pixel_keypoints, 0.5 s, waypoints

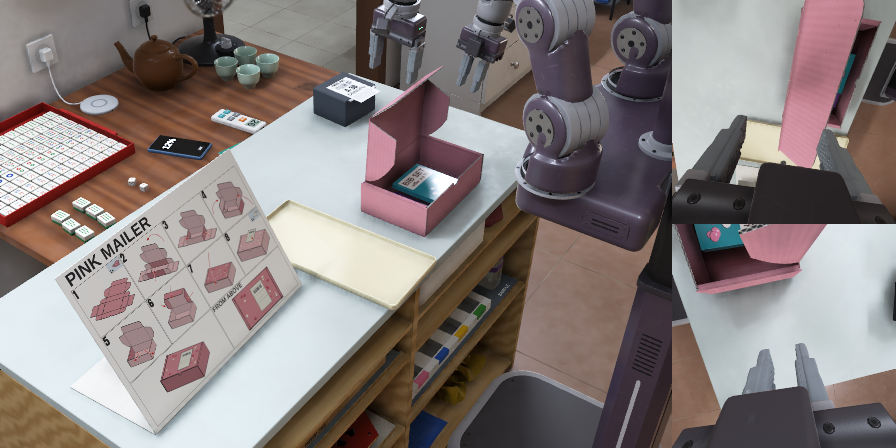R 302 -320 1891, -21 81 55, -80 -47 38, 26. L 116 -312 1670, -7 76 65, 80 43 -41, 78. Base. Camera 1074, -1 -79 -61

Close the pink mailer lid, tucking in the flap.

R642219499633295506617280505 L563198506577291506536266506 B500500500
